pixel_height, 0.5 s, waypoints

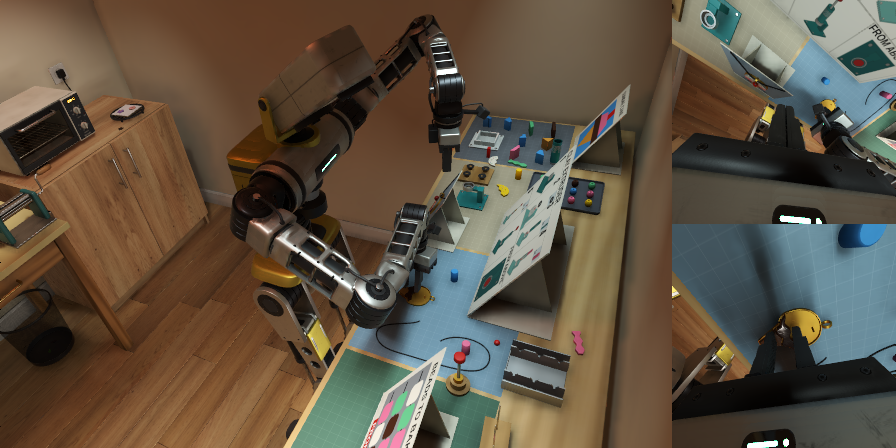R 79 956 881, -7 99 -12, 84 0 -55, 23. L 193 711 1047, 0 100 0, -8 0 -100, 0. Base. Camera 982, -8 64 77, 99 12 0

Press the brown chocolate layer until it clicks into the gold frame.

R409286027513500492500 L446165271500500500505
